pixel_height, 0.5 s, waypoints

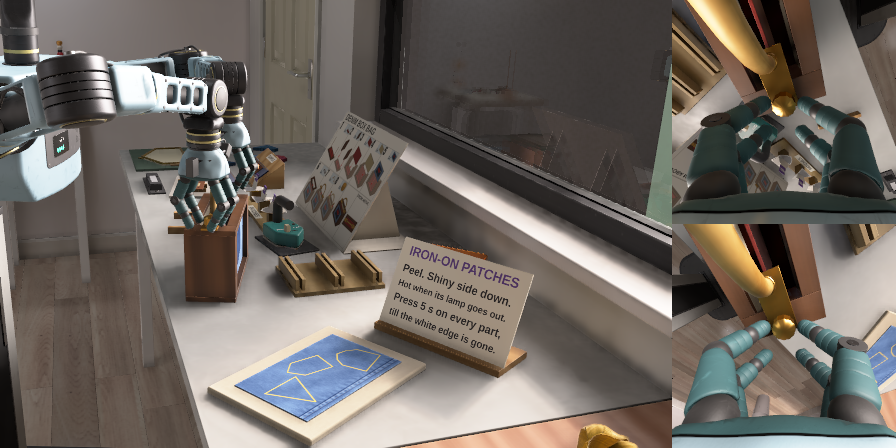R -220 437 1311, 0 100 0, 94 0 -33, 27, tips 18 -22 131, 19 22 131, -19 21 131, -19 -21 131. L -210 437 1561, 0 100 0, -94 0 33, 27, tips 19 22 131, 19 -21 131, -19 -22 131, -19 21 131. Base. Camera 603, 1 32 95, 100 -3 0

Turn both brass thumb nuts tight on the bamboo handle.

R216219166500356500501t500500500i500500500m500500500r500500500 L218183166500356500499t500500500i500500500m500500500r500500500
